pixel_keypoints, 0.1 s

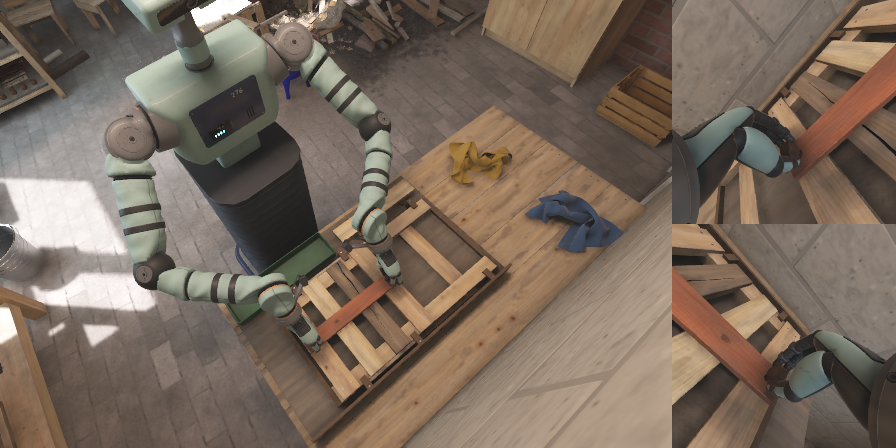R -62 300 978, 7 49 87, 62 66 -42, 16, tips 13 23 104, 20 52 106, 5 51 105. L 146 149 1044, 7 49 87, -61 -67 42, 16, tips 12 -24 104, 20 -52 105, 5 -53 105. Base. Camera 1085, -7 -49 -87

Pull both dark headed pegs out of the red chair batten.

R469653503471660504481679501t500498500i499502500m500501500 L553553502545570503556588500t500502500i500499500m500499500 B500500500
